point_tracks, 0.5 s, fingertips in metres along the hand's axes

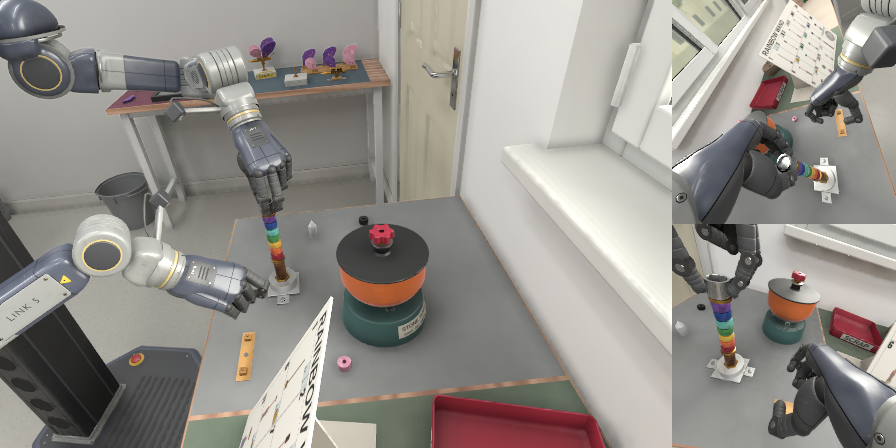R -166 124 694, 13 53 84, 99 0 -16, 29, tips 16 17 107, 16 78 108, 6 44 74, -10 40 66, -22 39 60. L -126 -37 720, 8 81 59, -55 -46 70, 19, tips 16 -29 124, 24 -62 125, 6 -63 125, -9 -40 60, -21 -40 54. Base. Camera 585, -8 -81 -58
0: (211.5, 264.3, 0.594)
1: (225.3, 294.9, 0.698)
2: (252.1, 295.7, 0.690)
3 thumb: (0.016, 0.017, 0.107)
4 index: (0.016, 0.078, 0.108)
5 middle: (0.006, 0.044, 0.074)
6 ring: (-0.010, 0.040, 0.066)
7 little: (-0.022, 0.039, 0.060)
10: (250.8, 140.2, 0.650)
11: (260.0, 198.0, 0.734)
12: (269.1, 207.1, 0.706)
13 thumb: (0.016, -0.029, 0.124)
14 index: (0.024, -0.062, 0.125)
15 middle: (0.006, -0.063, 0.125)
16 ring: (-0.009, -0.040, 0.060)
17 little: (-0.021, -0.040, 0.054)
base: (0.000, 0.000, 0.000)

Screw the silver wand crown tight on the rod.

0: (211.3, 264.4, 0.594)
1: (225.2, 295.0, 0.698)
2: (252.0, 295.7, 0.690)
3 thumb: (0.015, 0.017, 0.107)
4 index: (0.017, 0.078, 0.108)
7 little: (-0.021, 0.039, 0.060)
10: (250.5, 139.7, 0.650)
11: (262.9, 199.0, 0.729)
12: (266.1, 205.4, 0.710)
13 thumb: (0.014, -0.039, 0.121)
14 index: (0.023, -0.056, 0.123)
15 middle: (0.006, -0.058, 0.123)
16 ring: (-0.010, -0.042, 0.056)
17 little: (-0.021, -0.041, 0.052)
